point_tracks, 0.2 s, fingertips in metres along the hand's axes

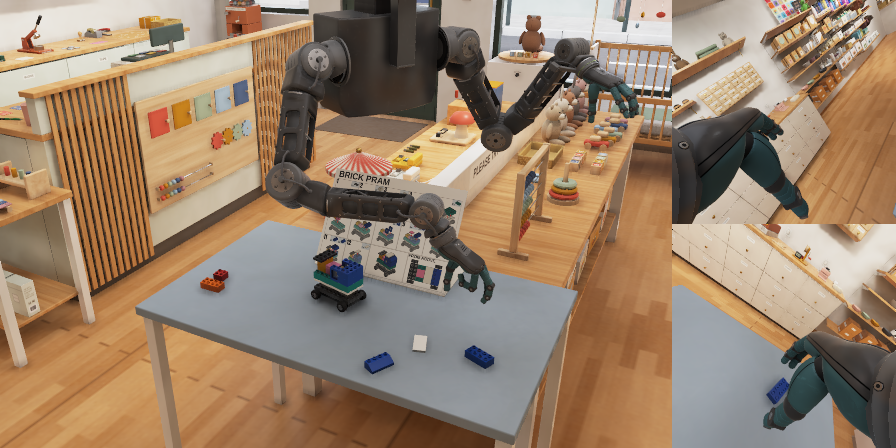R 311 161 1556, 1 90 44, 87 21 -45, 78, tips 15 0 125, 23 93 126, 6 94 125, -10 40 66. L 732 -288 1747, 19 97 13, -47 -2 88, 96, tips 15 12 123, 21 -106 124, 4 -106 125, -13 -107 122. Base. Camera 959, -2 -91 -42
0: (468.9, 246.0, 1.503)
1: (445.6, 285.1, 1.578)
2: (485.1, 295.6, 1.534)
3 thumb: (0.015, 0.000, 0.125)
4 index: (0.023, 0.093, 0.126)
5 middle: (0.006, 0.094, 0.125)
6 ring: (-0.010, 0.040, 0.066)
10: (602.2, 70.4, 1.732)
11: (590.6, 118.0, 1.798)
12: (627.0, 112.6, 1.695)
13 thumb: (0.015, 0.012, 0.123)
14 index: (0.021, -0.106, 0.124)
15 middle: (0.004, -0.106, 0.125)
16 ring: (-0.013, -0.107, 0.122)
base: (0.000, 0.000, 0.000)

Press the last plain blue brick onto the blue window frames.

0: (477.9, 265.9, 1.476)
1: (455.5, 303.6, 1.557)
2: (493.4, 317.6, 1.501)
3 thumb: (0.014, 0.000, 0.125)
6 ring: (-0.010, 0.040, 0.067)
10: (602.3, 70.4, 1.732)
11: (590.6, 117.9, 1.798)
12: (627.1, 112.6, 1.695)
